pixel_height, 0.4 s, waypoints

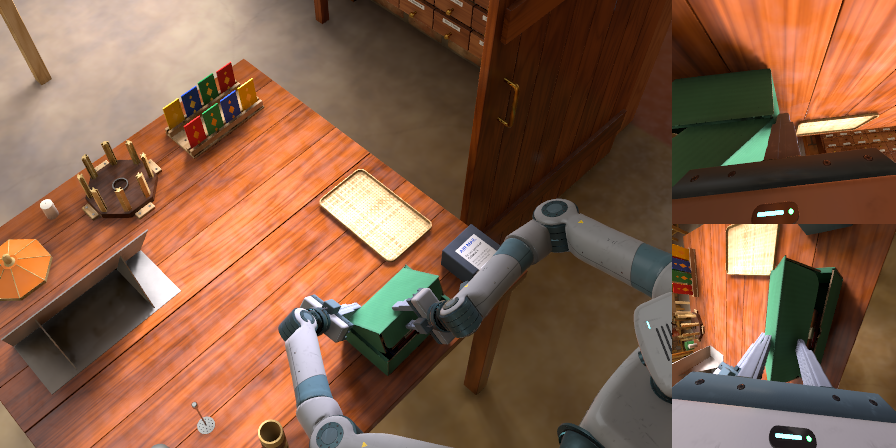R 72 1692 866, -42 80 43, 56 61 -57, 47. L -53 1775 931, 48 70 53, -74 0 67, 0. Base. Camera 1848, -5 83 56, 100 6 0

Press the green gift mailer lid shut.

R407323129517500517499 L354309071500500500500
